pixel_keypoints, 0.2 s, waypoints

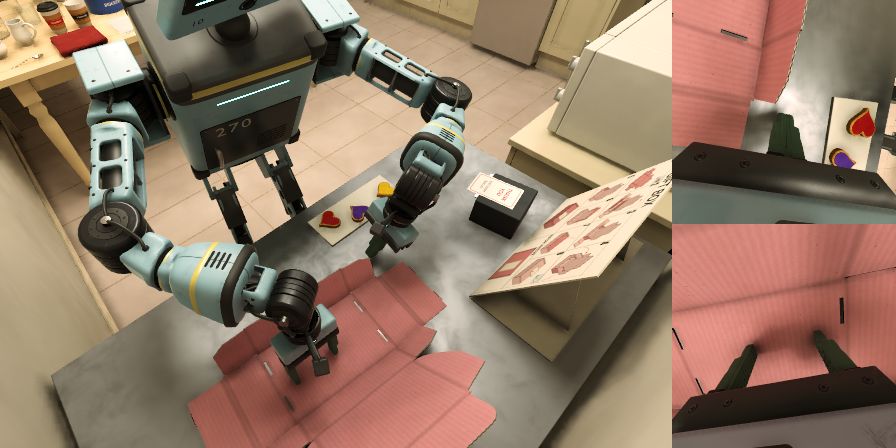R -41 267 740, 13 72 68, -78 50 -38, 80. L 83 62 878, -35 64 68, -56 -73 40, 0. Base. Camera 1555, -3 -64 -77

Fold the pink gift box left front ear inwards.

R466659516499682516456733514 L560494494532538496540552492 B500500500
